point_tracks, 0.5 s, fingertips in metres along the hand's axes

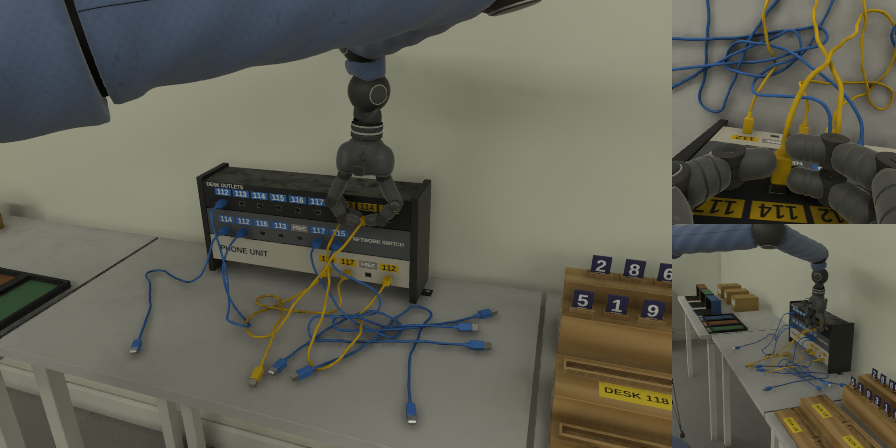R 52 -1 1116, -3 91 42, -96 -14 23, 6, tips 0 -17 159, 15 10 158, -15 13 161. Base. Camera 624, -4 -92 -39
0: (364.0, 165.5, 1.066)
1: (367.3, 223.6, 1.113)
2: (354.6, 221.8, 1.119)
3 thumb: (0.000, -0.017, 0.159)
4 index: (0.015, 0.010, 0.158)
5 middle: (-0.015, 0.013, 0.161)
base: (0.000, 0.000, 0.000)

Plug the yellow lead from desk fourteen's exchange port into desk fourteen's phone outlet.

0: (362.3, 164.1, 1.074)
1: (366.6, 221.8, 1.119)
2: (356.9, 220.8, 1.124)
3 thumb: (0.000, 0.004, 0.145)
4 index: (0.015, -0.003, 0.150)
5 middle: (-0.015, -0.006, 0.150)
base: (0.000, 0.000, -0.001)
